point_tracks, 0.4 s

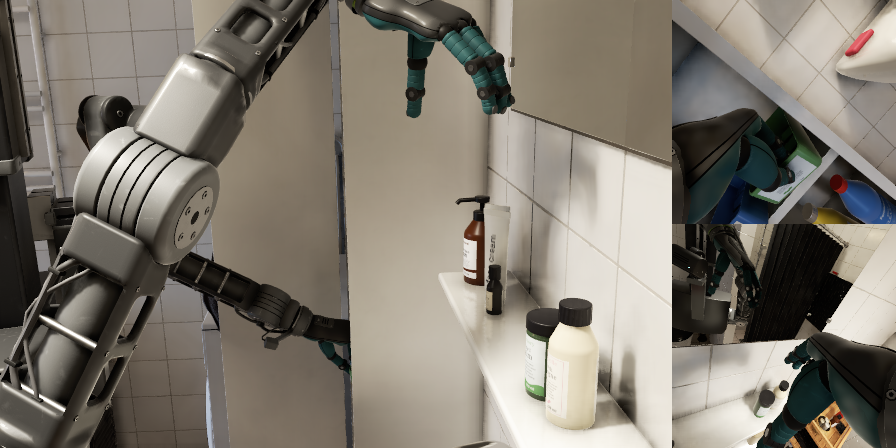R 130 -131 743, 27 91 30, 69 3 -72, 96, tips 15 -12 123, 21 106 124, 4 106 125, -13 107 122. L 37 301 1446, 42 82 39, -90 32 28, 0, tips 15 -37 125, 22 -50 125, 4 -50 123, -13 -50 123. Base. Camera 1523, -4 -97 -25
0: (429.4, -11.1, 0.707)
1: (413.3, 106.5, 0.785)
2: (501.1, 96.4, 0.701)
3: (0.015, -0.012, 0.123)
4: (0.021, 0.106, 0.124)
5: (0.004, 0.106, 0.125)
6: (-0.013, 0.107, 0.122)
10: (328.4, 322.7, 1.399)
11: (348.1, 367.4, 1.449)
12: (356.8, 364.9, 1.444)
13: (0.015, -0.037, 0.125)
14: (0.022, -0.050, 0.125)
15: (0.004, -0.050, 0.123)
16: (-0.013, -0.050, 0.123)
base: (0.000, 0.000, 0.000)

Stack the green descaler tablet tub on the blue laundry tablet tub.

0: (429.5, -11.2, 0.707)
1: (413.3, 106.4, 0.785)
2: (501.2, 96.3, 0.702)
10: (328.1, 320.4, 1.398)
11: (348.1, 365.2, 1.448)
12: (356.7, 362.6, 1.442)
13: (0.020, -0.074, 0.106)
14: (0.019, -0.030, 0.116)
15: (0.005, -0.044, 0.120)
16: (-0.011, -0.042, 0.119)
